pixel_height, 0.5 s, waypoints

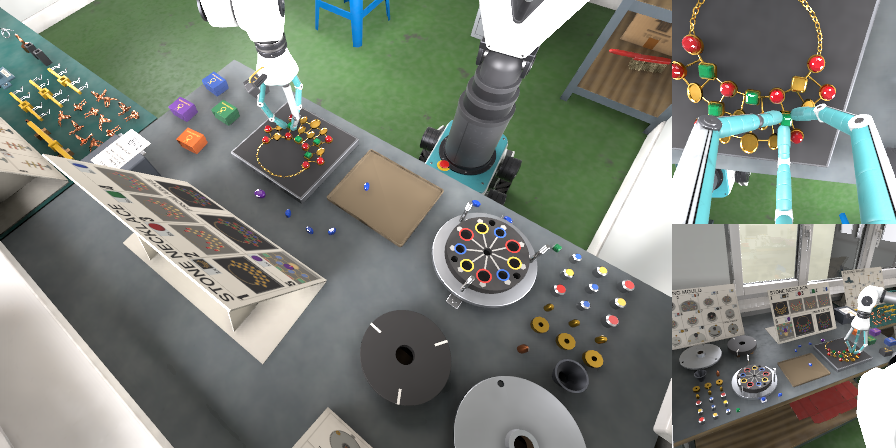R -152 632 609, 0 100 0, -50 0 87, 11, tips 0 -9 199, 14 8 199, -10 6 199. Base. Camera 668, -6 88 46, 100 7 0

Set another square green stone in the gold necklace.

R290123035500500500501t500499500i501500500m499501500 B500500500
